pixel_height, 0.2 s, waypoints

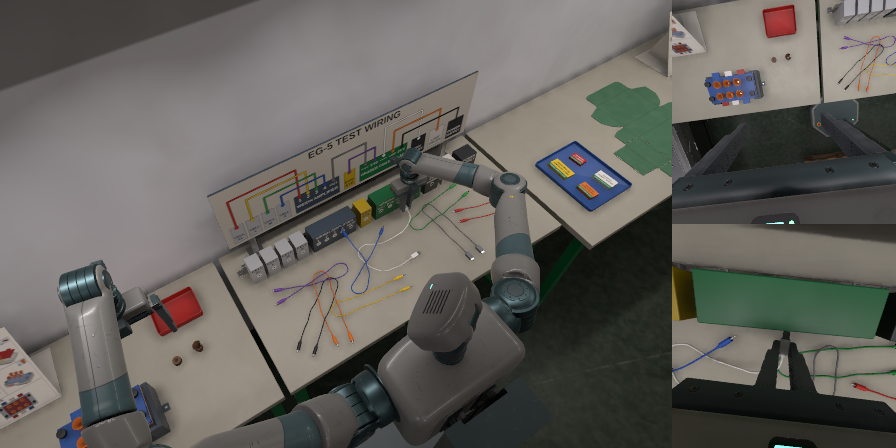R 214 1454 1095, 0 100 -1, 88 0 48, 16. L -464 971 375, 0 100 0, 85 0 53, 128. Base. Camera 1513, -3 82 57, 100 4 0

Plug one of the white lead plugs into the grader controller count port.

R404206055501495500484 L142341542500500500500 B500500500
